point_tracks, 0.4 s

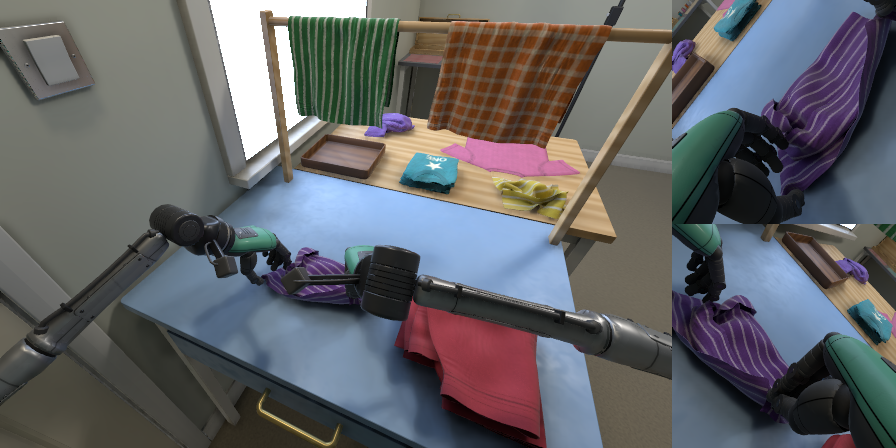R 32 120 521, -4 69 72, -3 -72 69, 0, tips 15 47 123, 22 50 126, 5 49 126, -13 47 122, -28 49 109. L -139 102 610, 4 74 67, -73 48 -48, 36, tips 15 -26 124, 21 -88 125, 4 -67 125, -12 -68 122, -27 -70 110. Base. Head 6 32. Camera 1282, -2 -76 -64
0: (359.7, 248.0, 0.435)
1: (353.4, 296.6, 0.514)
2: (352.6, 286.5, 0.528)
3: (0.015, 0.047, 0.123)
4: (0.022, 0.050, 0.126)
5: (0.005, 0.049, 0.126)
6: (-0.013, 0.047, 0.122)
7: (-0.028, 0.049, 0.109)
10: (254.1, 230.7, 0.530)
11: (255.2, 280.8, 0.597)
12: (278.3, 265.5, 0.624)
13: (0.015, -0.026, 0.124)
14: (0.021, -0.088, 0.125)
15: (0.004, -0.067, 0.125)
16: (-0.012, -0.068, 0.122)
17: (-0.027, -0.070, 0.110)
base: (0.000, 0.000, 0.000)
head: (0.100, 0.551)

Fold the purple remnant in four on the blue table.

0: (359.6, 248.1, 0.435)
1: (353.3, 296.6, 0.514)
2: (352.5, 286.6, 0.528)
3: (0.020, 0.081, 0.101)
4: (0.018, 0.025, 0.113)
5: (0.005, 0.035, 0.118)
6: (-0.013, 0.048, 0.122)
10: (256.7, 235.2, 0.540)
11: (259.3, 282.9, 0.608)
12: (278.7, 269.9, 0.632)
13: (0.015, -0.024, 0.125)
14: (0.021, -0.068, 0.126)
16: (-0.012, -0.067, 0.122)
17: (-0.027, -0.069, 0.110)
head: (0.098, 0.551)
